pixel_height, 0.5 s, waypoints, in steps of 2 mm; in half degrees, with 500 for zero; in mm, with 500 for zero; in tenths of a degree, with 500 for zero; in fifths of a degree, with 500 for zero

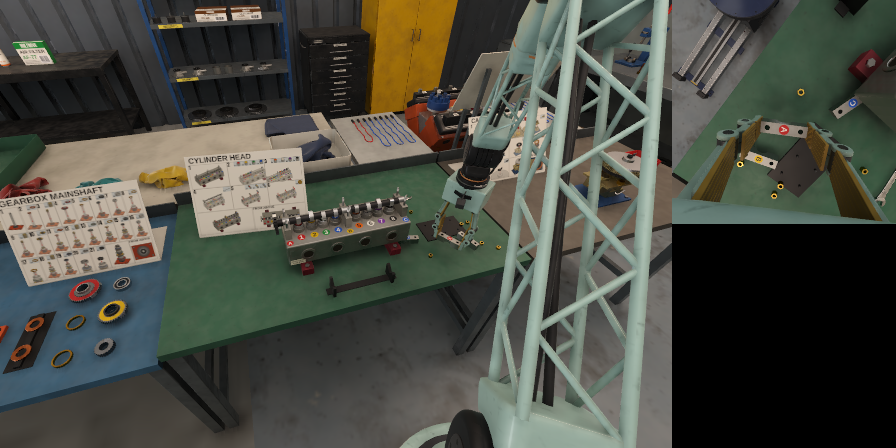R 403 751 736, 0 100 1, -75 0 67, 80. Base. Head -16 43. Camera 1621, 0 68 73, 100 0 0

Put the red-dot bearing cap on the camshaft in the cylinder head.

R426202512499519500490 B500500500
